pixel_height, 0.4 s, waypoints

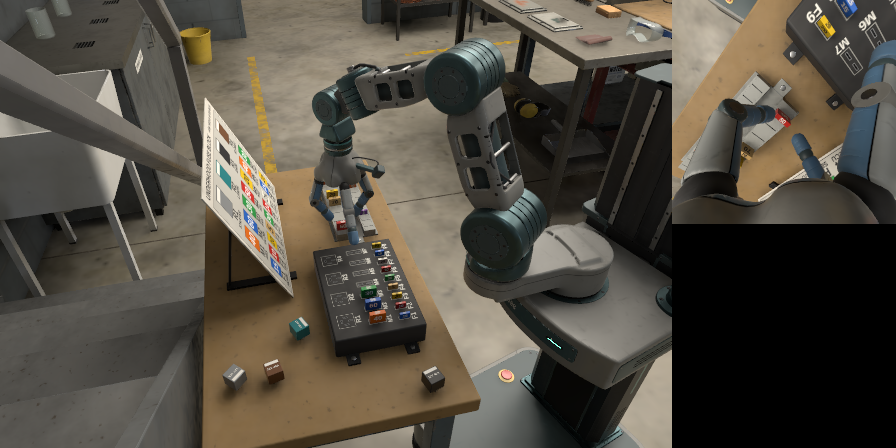R -18 674 899, 1 100 -2, -98 1 -19, 39, tips 0 -29 157, 124 0 138, 0 29 157, -124 0 138. Base. Camera 745, -3 62 79, 100 5 0

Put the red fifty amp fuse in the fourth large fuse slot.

R341219045502500501499t500501500i500500500m500499500r501500500 B500500500
